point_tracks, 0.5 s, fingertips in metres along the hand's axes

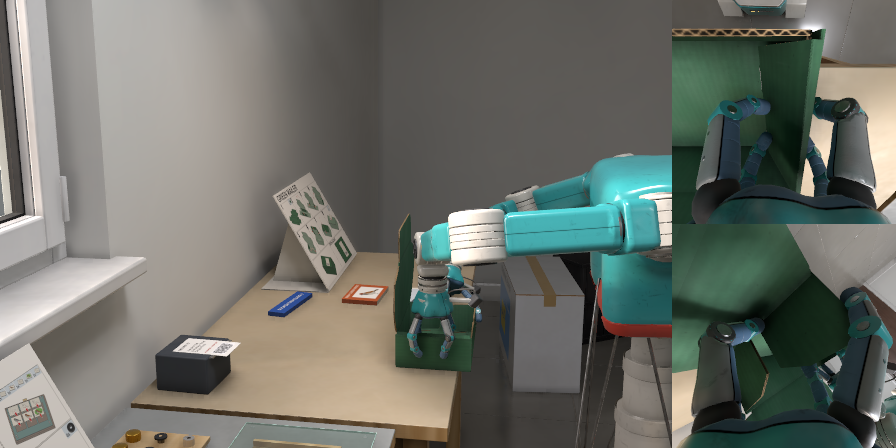R 253 216 1926, -14 84 -53, -17 -55 -82, 63, tips 0 -37 123, 76 0 120, 0 40 123, -93 0 111. L 200 258 1727, 2 98 21, 55 16 -82, 50, tips 0 34 123, 29 0 122, 0 -29 122, -35 0 123. Base. Camera 1410, -1 -98 -21
0: (447.8, 271.4, 1.989)
1: (445.4, 324.4, 1.960)
2: (443.0, 308.2, 1.892)
3 thumb: (0.000, -0.037, 0.123)
4 index: (0.076, 0.000, 0.120)
5 middle: (0.000, 0.040, 0.123)
6 ring: (-0.093, 0.000, 0.111)
10: (431.5, 291.6, 1.702)
11: (442.4, 351.9, 1.698)
12: (420.7, 342.5, 1.755)
13 thumb: (0.000, 0.034, 0.123)
14 index: (0.029, 0.000, 0.122)
15 middle: (0.000, -0.029, 0.122)
16 ring: (-0.035, 0.000, 0.123)
base: (0.000, 0.000, 0.000)

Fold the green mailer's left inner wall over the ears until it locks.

0: (447.7, 272.6, 1.989)
1: (445.5, 326.1, 1.961)
2: (442.8, 309.0, 1.890)
3 thumb: (0.000, -0.041, 0.124)
4 index: (0.070, 0.000, 0.122)
6 ring: (-0.089, 0.000, 0.114)
10: (431.5, 298.8, 1.702)
11: (441.5, 359.0, 1.699)
12: (420.9, 349.8, 1.753)
13 thumb: (0.000, 0.033, 0.123)
15 middle: (0.000, -0.026, 0.121)
16 ring: (-0.033, 0.000, 0.123)
